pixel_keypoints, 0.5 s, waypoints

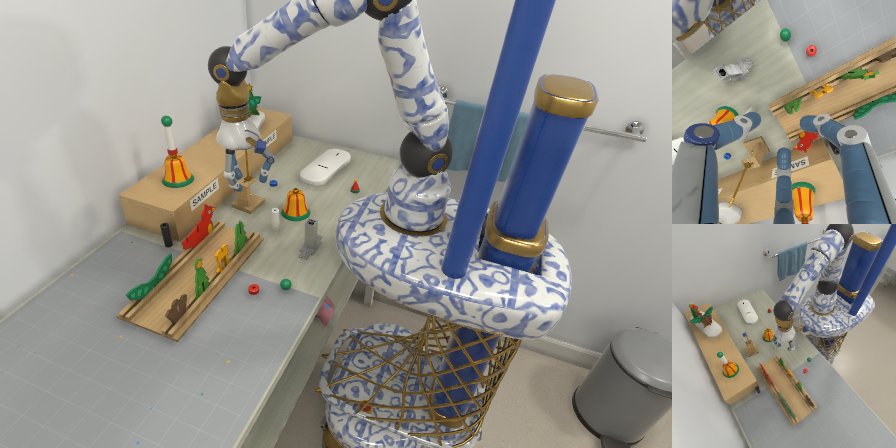R -207 -104 988, 0 79 61, -99 11 -13, 48, tips 0 -38 147, 25 15 147, -25 15 147. Base. Camera 766, 6 -79 -61

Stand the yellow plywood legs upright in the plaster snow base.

R373415495395488482372482505t500510499i498499500m502499500 B500500500
